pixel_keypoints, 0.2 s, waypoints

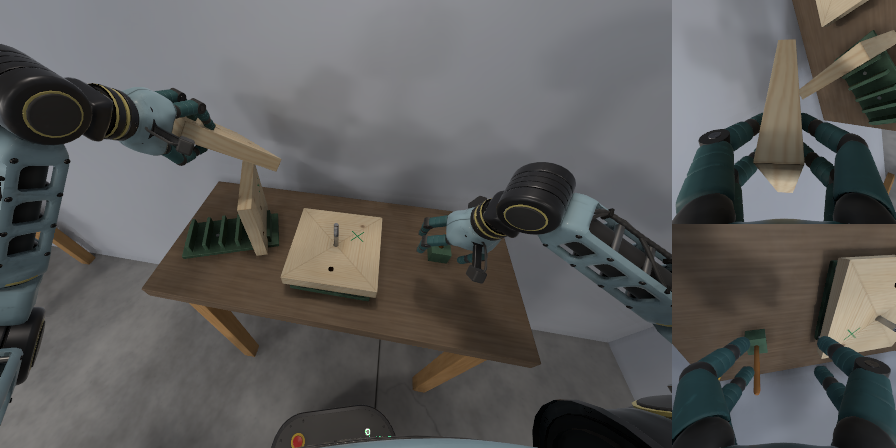R 218 44 523, -12 34 93, -97 -26 -3, 70, tips 18 -43 131, 19 43 131, -19 43 131, -19 -43 131. L -245 -161 449, 18 -20 96, -44 86 26, 23, tips 19 19 130, 19 -20 131, -19 -20 131, -19 20 131. Base. Head -6 50. Camera 602, 0 -64 -77

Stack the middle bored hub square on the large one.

R643501499i500500500m500500500r500500500 L359406602406401558407379557t500475488i500538477m500538476r500462477 B500500500
